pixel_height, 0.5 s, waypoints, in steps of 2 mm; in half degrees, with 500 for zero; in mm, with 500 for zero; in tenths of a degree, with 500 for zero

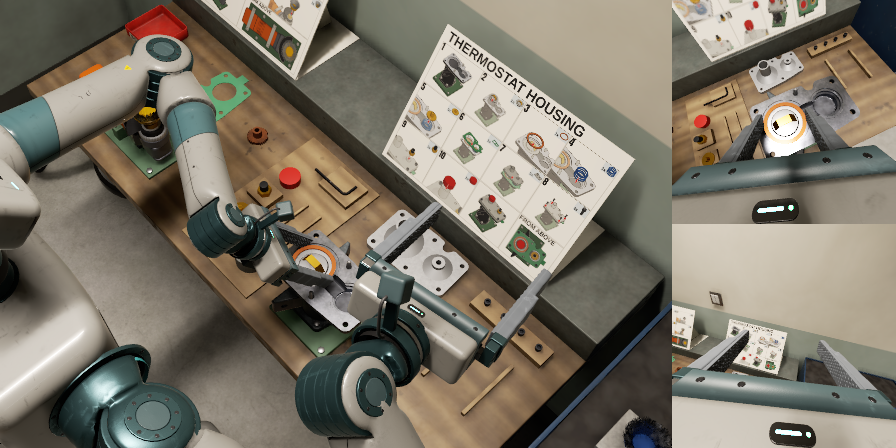R 162 752 446, 59 29 75, 79 0 -62, 128. L -37 1217 697, 53 81 25, 42 0 -91, 78. Base. Camera 2234, 0 84 54, 100 0 0

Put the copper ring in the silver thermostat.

R483248741500500500500 L314259509500500500490 B500500500
